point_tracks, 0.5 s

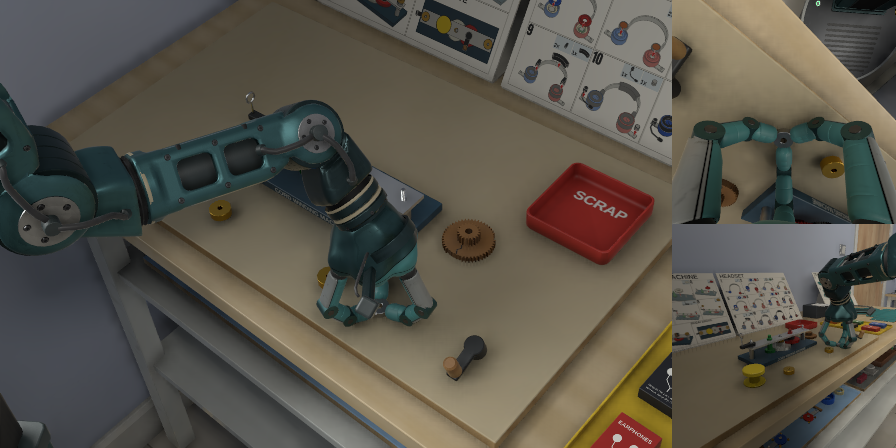R 49 97 1120, 10 68 72, -82 -35 45, 17, tips 0 -18 136, 15 8 136, -14 8 136. Base. Camera 894, -9 -68 -72
0: (371.1, 237.3, 1.033)
1: (392.9, 316.5, 1.112)
2: (364.9, 303.5, 1.128)
3: (0.000, -0.018, 0.136)
4: (0.015, 0.008, 0.136)
5: (-0.014, 0.008, 0.136)
base: (0.000, 0.000, 0.000)

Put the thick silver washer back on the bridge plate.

0: (373.4, 185.6, 1.009)
1: (390.0, 267.6, 1.091)
2: (372.4, 260.5, 1.100)
3: (0.000, -0.016, 0.135)
4: (0.010, 0.006, 0.133)
5: (-0.010, 0.005, 0.133)
